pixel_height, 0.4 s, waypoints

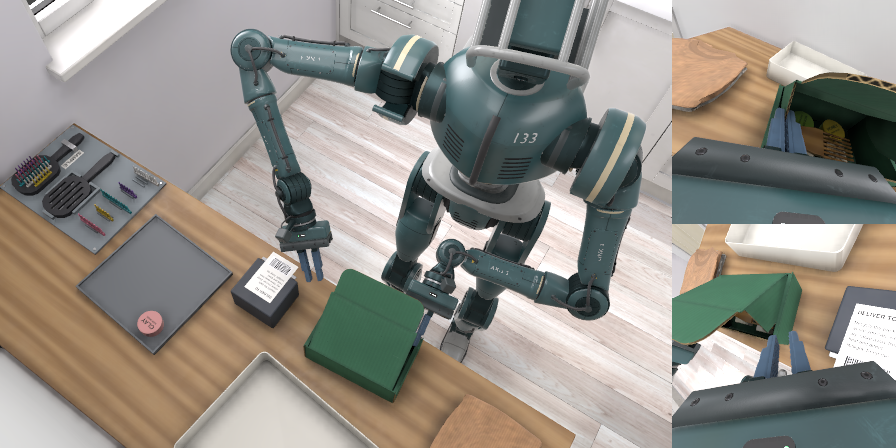R -51 1241 612, 20 74 -64, -96 28 2, 16. L 169 1272 470, -42 36 -84, -90 -7 42, 2. Base. Camera 1380, 0 86 52, 100 0 0

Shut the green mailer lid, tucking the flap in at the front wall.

R307275158510487493538 L412339109500500500502 B500500500
